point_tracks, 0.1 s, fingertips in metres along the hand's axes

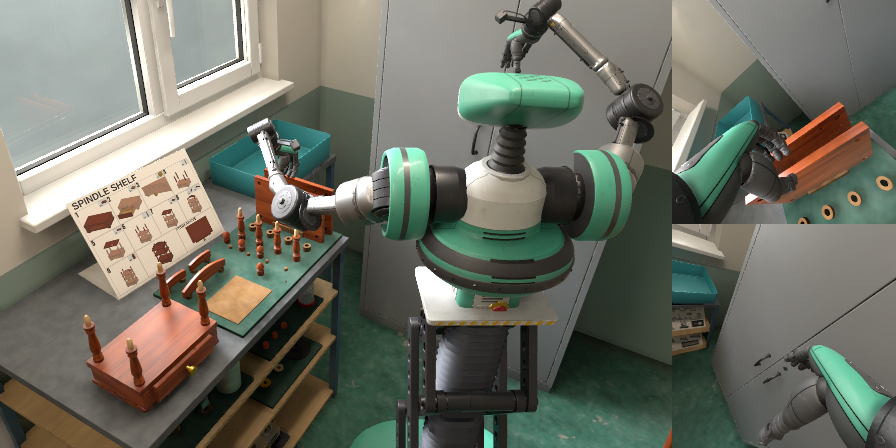R 493 -433 1608, -4 82 57, -4 -57 82, 96, tips 15 -12 123, 21 106 124, 4 106 125, -13 107 122, -28 104 102. L -151 -147 1781, -3 82 57, -50 48 -73, 28, tips 15 -25 124, 21 -68 125, 4 -69 125, -12 -69 122, -28 -71 110. Base. Camera 1112, 3 -82 -57
0: (518.7, 26.4, 1.540)
1: (515.5, 77.0, 1.560)
2: (503.6, 62.8, 1.656)
3 thumb: (0.015, -0.012, 0.123)
4 index: (0.021, 0.106, 0.124)
5 middle: (0.004, 0.106, 0.125)
6 ring: (-0.013, 0.107, 0.122)
7 little: (-0.028, 0.104, 0.102)
10: (286.1, 141.2, 1.713)
11: (282.4, 179.2, 1.764)
12: (291.0, 172.8, 1.799)
13 thumb: (0.015, -0.025, 0.124)
14 index: (0.021, -0.068, 0.125)
15 middle: (0.004, -0.069, 0.125)
16 ring: (-0.012, -0.069, 0.122)
17 little: (-0.028, -0.071, 0.110)
base: (0.000, 0.000, 0.000)

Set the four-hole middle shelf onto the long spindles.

0: (518.7, 26.3, 1.540)
1: (515.6, 77.0, 1.560)
2: (503.6, 62.8, 1.655)
10: (286.0, 143.3, 1.717)
11: (282.4, 181.1, 1.768)
12: (290.8, 174.7, 1.803)
13 thumb: (0.015, -0.026, 0.124)
14 index: (0.021, -0.069, 0.125)
16 ring: (-0.012, -0.070, 0.122)
17 little: (-0.028, -0.070, 0.110)
